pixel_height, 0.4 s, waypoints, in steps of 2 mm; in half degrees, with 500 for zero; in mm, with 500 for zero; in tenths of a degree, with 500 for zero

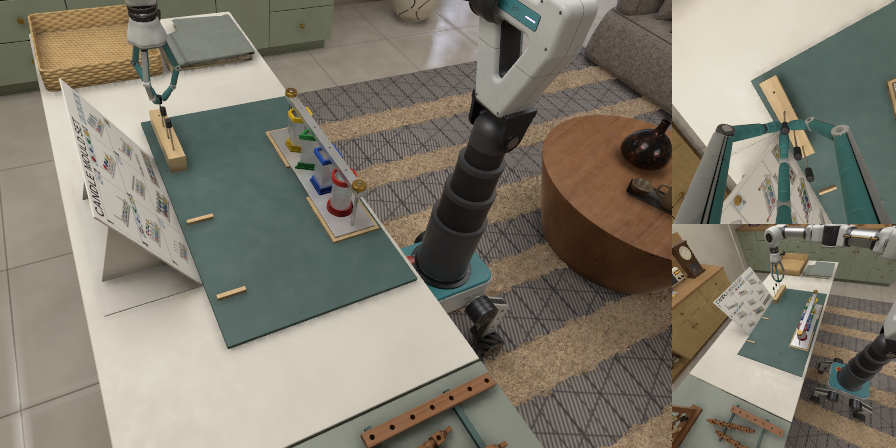R -361 740 1072, 0 100 0, 86 0 -51, 9, tips 0 -10 198, 11 7 199, -9 5 199. Base. Camera 1664, 7 73 68, 99 -10 0

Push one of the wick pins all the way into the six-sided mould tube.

R155073494500500500491t500510496i484491494m514492494 B500499500
